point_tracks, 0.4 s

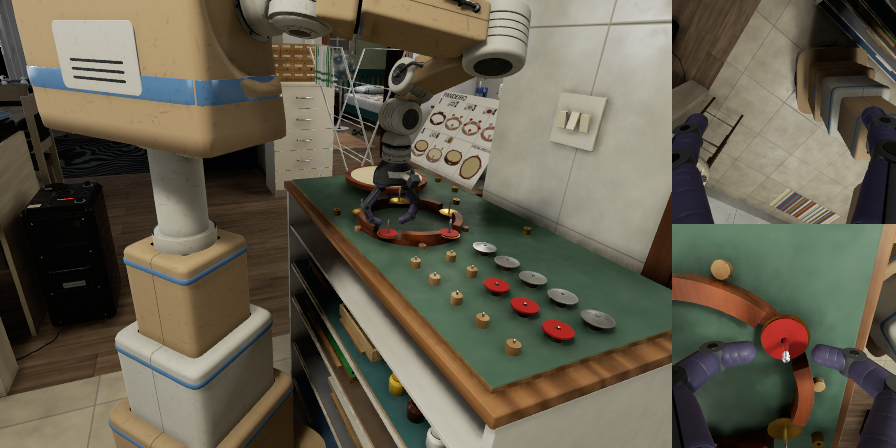R 120 2 905, -3 92 40, -94 10 -31, 42, tips 0 -30 130, 0 29 131. L -466 -443 1104, -3 92 40, 88 21 -42, 126, tips 0 75 146, 0 -74 147. Base. Camera 1290, 3 -92 -40
0: (393.8, 171.6, 0.857)
1: (401.3, 222.5, 0.914)
2: (376.2, 225.4, 0.895)
3: (0.000, -0.030, 0.130)
4: (0.000, 0.029, 0.131)
10: (156.5, 9.7, 1.057)
11: (182.3, 60.7, 1.073)
12: (144.4, 58.4, 1.135)
13: (0.000, 0.075, 0.146)
14: (0.000, -0.074, 0.147)
base: (0.000, 0.000, 0.000)

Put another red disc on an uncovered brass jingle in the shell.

0: (427.7, 170.8, 0.787)
1: (434.4, 226.6, 0.841)
2: (406.4, 228.4, 0.829)
3: (0.000, -0.030, 0.131)
10: (156.3, 9.5, 1.056)
11: (182.2, 60.6, 1.073)
12: (144.3, 58.3, 1.135)
